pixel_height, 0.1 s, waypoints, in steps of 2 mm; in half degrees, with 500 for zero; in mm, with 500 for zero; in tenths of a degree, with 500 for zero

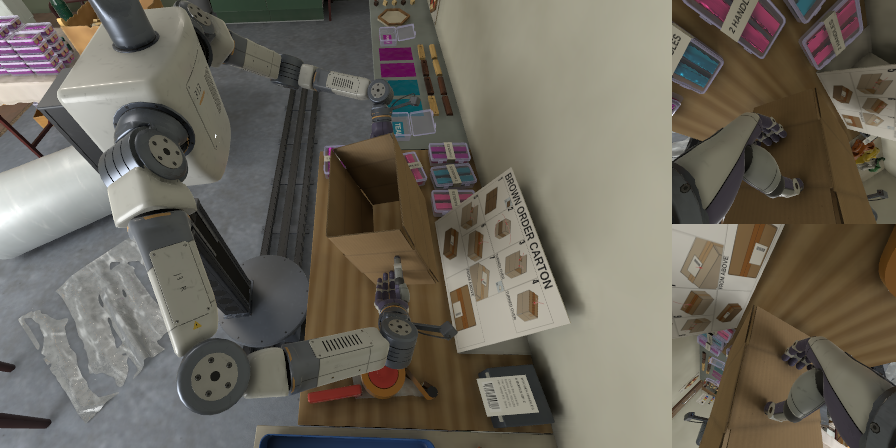R 114 725 357, 4 -4 100, 9 100 4, 69, tips 16 5 124, 21 90 125, 4 89 125, -12 90 121, -27 92 108. L 124 710 693, -4 7 -100, -10 -99 -7, 69, tips 15 -5 124, 21 -89 126, 4 -90 125, -12 -90 122, -28 -92 108. Base. Camera 1719, -4 82 56, 100 5 0

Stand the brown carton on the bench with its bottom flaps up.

R395268492501500521499t499500500i500499500r500500500l500499500 L389169497501500521499t503499500i500500500m500501501l500500500 B500500500
